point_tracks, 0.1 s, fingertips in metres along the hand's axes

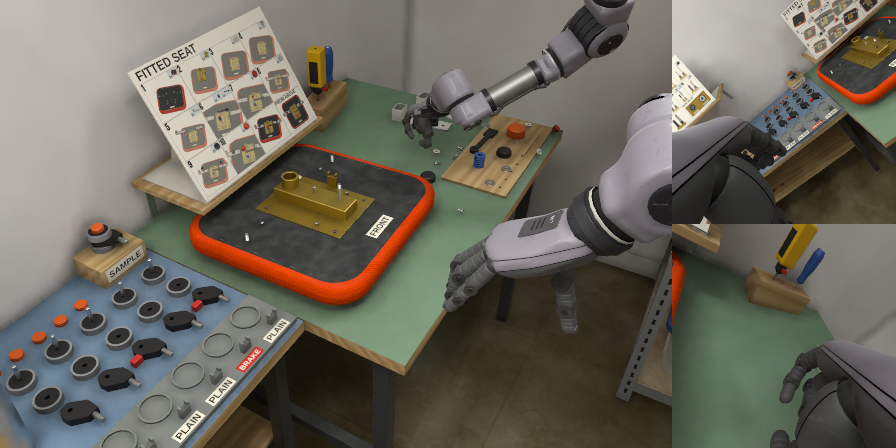R 207 -207 1580, 1 77 64, -37 -59 71, 14, tips 16 26 109, 23 67 110, 5 44 74, -11 40 66, -27 38 60. L 193 87 678, -1 83 56, 87 28 -40, 96, tips 15 12 123, 26 -105 124, 5 -106 125, -16 -106 122, -40 -102 103. Base. Camera 893, -3 -79 -62
0: (420.5, 98.6, 1.503)
1: (420.1, 144.5, 1.567)
2: (413.8, 137.8, 1.592)
3 thumb: (0.016, 0.026, 0.109)
4 index: (0.023, 0.067, 0.110)
5 middle: (0.005, 0.044, 0.074)
6 ring: (-0.011, 0.040, 0.066)
7 little: (-0.027, 0.038, 0.060)
10: (533.8, 210.5, 0.611)
11: (567.6, 322.0, 0.655)
12: (461.9, 286.5, 0.701)
13 thumb: (0.015, 0.012, 0.123)
14 index: (0.026, -0.105, 0.124)
15 middle: (0.005, -0.106, 0.125)
16 ring: (-0.016, -0.106, 0.122)
17 little: (-0.040, -0.102, 0.103)
base: (0.000, 0.000, 0.000)

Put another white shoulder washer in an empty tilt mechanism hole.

0: (430.5, 96.2, 1.532)
1: (429.8, 141.4, 1.597)
2: (423.0, 134.9, 1.621)
4 index: (0.022, 0.066, 0.110)
6 ring: (-0.011, 0.040, 0.065)
10: (533.8, 210.5, 0.611)
11: (567.7, 322.1, 0.654)
12: (461.9, 286.6, 0.701)
